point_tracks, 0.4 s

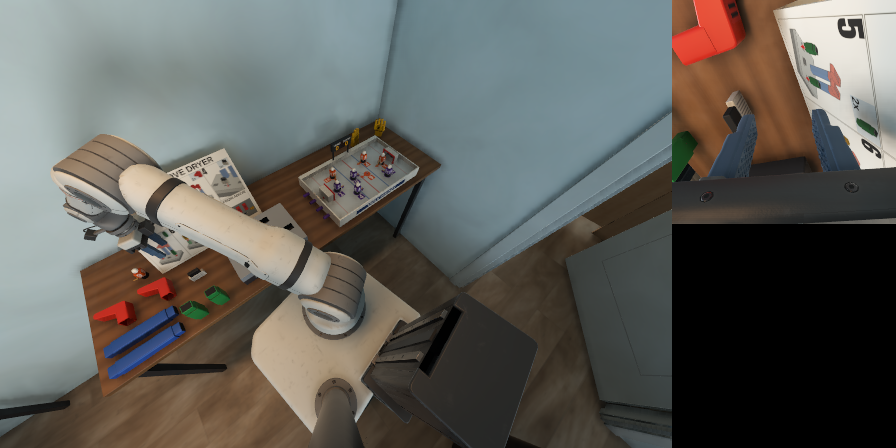R -586 82 751, 20 57 79, -38 -70 60, 45. Base. Head -49 58. Camera 1584, 0 -53 -85
0: (126.8, 227.6, 0.656)
1: (159.5, 255.2, 0.732)
2: (161.2, 240.3, 0.771)
base: (0.000, 0.000, 0.000)
head: (-0.860, 1.009)

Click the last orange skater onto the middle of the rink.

0: (90.5, 243.6, 0.635)
1: (126.0, 268.3, 0.721)
2: (124.2, 252.7, 0.751)
